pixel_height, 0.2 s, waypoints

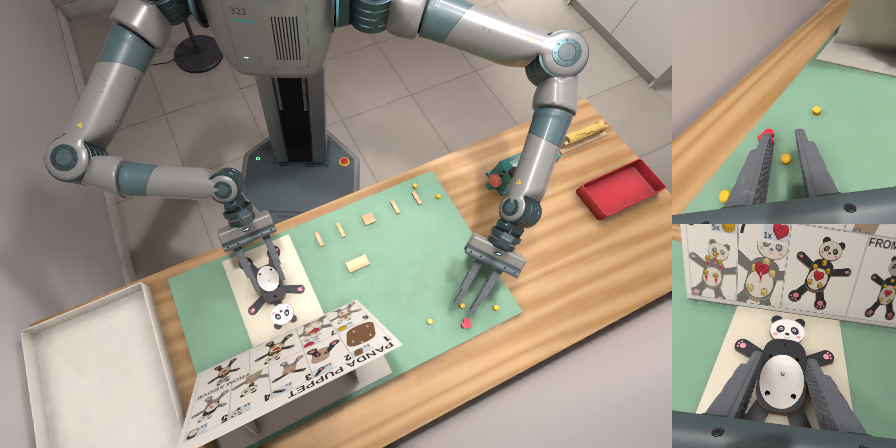R -158 951 252, 31 66 -68, -91 0 -42, 56. L 331 952 195, -38 60 -70, -88 0 48, 30. Base. Camera 1005, 1 92 39, 100 -1 0

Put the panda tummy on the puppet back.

R268281048500501500490 L465303050 B500500500
